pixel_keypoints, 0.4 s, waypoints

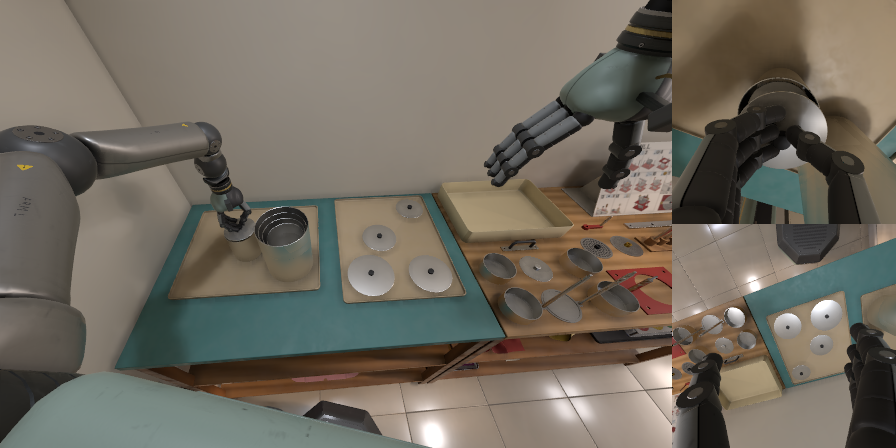R 311 -73 343, 0 67 74, -98 -13 13, 126, tips 0 -75 145, 23 74 147, 0 74 147, -23 74 147. L -330 -4 807, 1 68 74, 89 -34 30, 6, tips 0 11 144, 23 -8 144, 0 -13 146, -23 -11 145. Base. Camera 753, 0 -67 -74

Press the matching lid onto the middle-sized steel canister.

R788283500t500500500i500500500m500500500r500500500 L388456512403495509398498512t500493497i500501500m500506498r500506498 B500500500
